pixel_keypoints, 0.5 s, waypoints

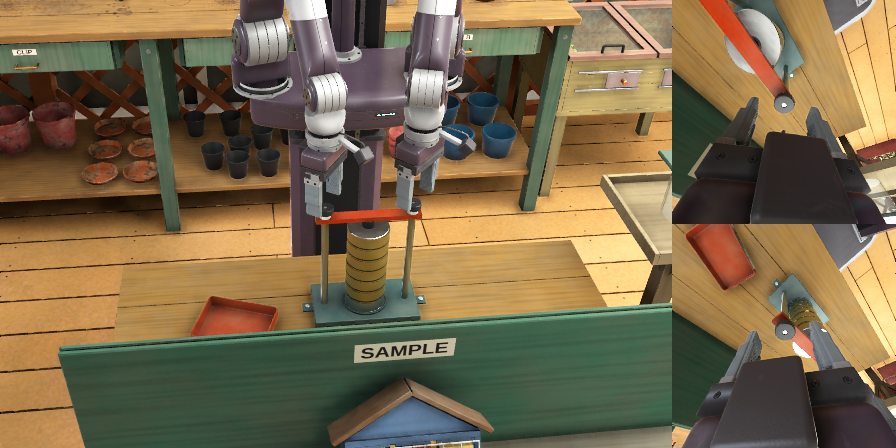R -23 -49 1492, -2 79 61, 45 -54 71, 70. L 153 -59 1508, -2 80 60, 61 -47 64, 70. Base. Camera 1168, 2 -79 -62

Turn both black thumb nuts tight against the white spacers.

R446349474 L627337486631405487606435487 B500500500
